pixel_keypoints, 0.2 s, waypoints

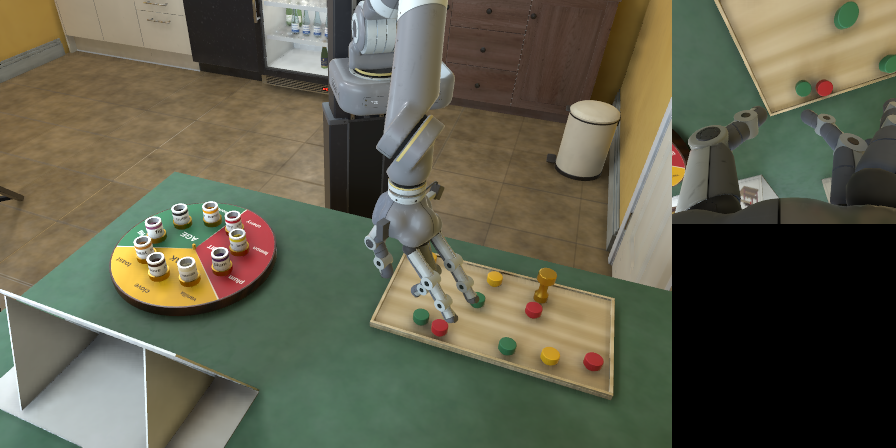R 118 94 968, 3 81 59, 71 40 -59, 46, tips 0 -35 176, 30 124 157, 0 34 178, -30 124 157. Base. Camera 769, -1 -80 -60

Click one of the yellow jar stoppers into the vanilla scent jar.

R600508481580577482609604480t500500500i500500500m500500499r500500500 B500500500
